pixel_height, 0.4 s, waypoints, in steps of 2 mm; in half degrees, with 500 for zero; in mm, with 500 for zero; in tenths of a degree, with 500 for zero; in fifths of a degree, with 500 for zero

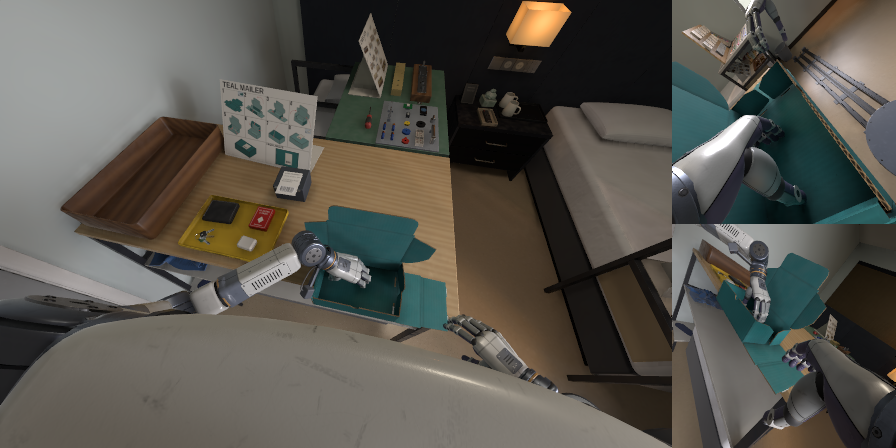R 318 665 63, -28 90 34, -44 -43 79, 79, tips 15 0 125, 21 93 125, 4 93 125, -12 94 122, -28 95 107. L 35 705 239, 2 100 8, -98 1 20, 87, tips 15 5 125, 19 -98 125, 4 -98 125, -13 -99 122, -27 -98 106. Base. Head 11 57. Camera 1601, 0 84 54, 100 0 0

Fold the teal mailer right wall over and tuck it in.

R467350447530485516503t500499500i500500500m500501500r500500500l500500500 L344282439499500502498t500499500i501500500m500500501r500500500l499498500 B500500500
